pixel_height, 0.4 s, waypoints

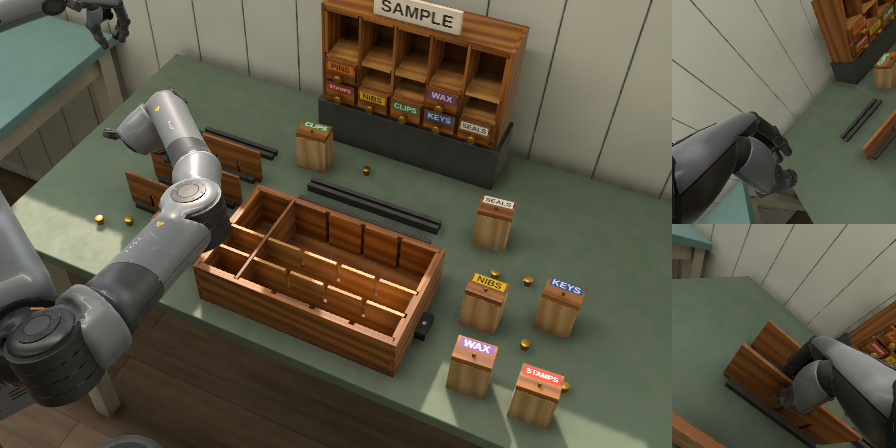R -323 1093 1190, 3 100 6, 40 -6 91, 1, tips 17 37 123, 24 55 125, 6 54 124, -13 40 63. L -470 898 1365, 0 100 0, -64 0 -77, 20, tips 17 -29 124, 25 -65 125, 6 -65 124, -13 -40 66. Base. Camera 1164, 0 73 68, 100 0 0

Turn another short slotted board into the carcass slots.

R182148120500504500499t502514495i499491497m500494497r500501496 L111037265500500500501t500501500i500500500m500500500r500500500 B500500500
